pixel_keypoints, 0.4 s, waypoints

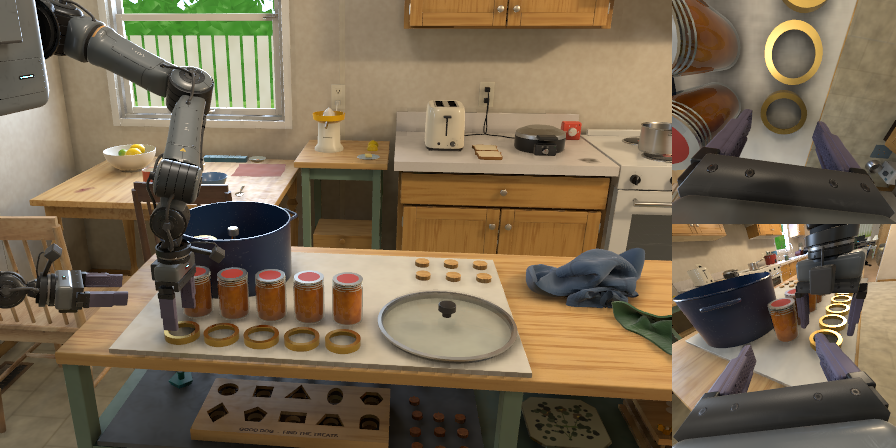R -459 138 1263, 88 5 46, 43 31 -85, 84. L -325 185 1242, 0 94 35, -14 34 -93, 85. Base. Camera 665, 0 -94 -34

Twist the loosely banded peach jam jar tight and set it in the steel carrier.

R222596500 L342574511337672510356635510 B500500500
